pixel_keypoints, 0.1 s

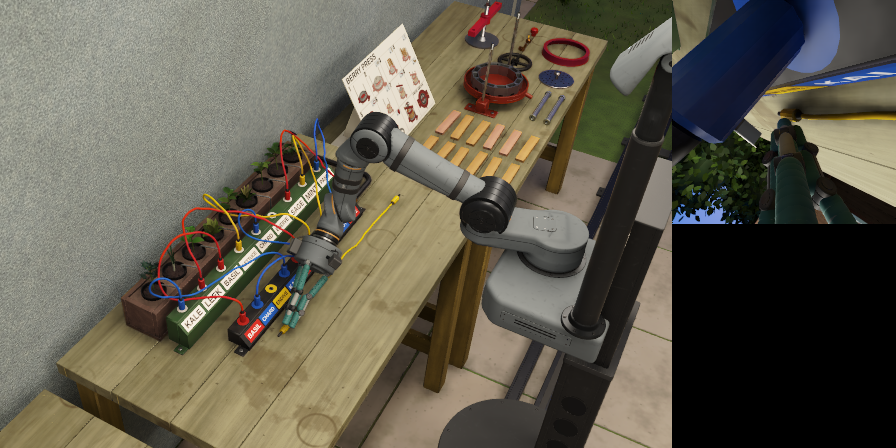R -110 224 1856, -40 89 -21, 22 31 92, 8. Base. Camera 1417, 3 -75 -66

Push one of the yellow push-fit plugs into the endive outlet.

R475576502452643494458649507 B500500500
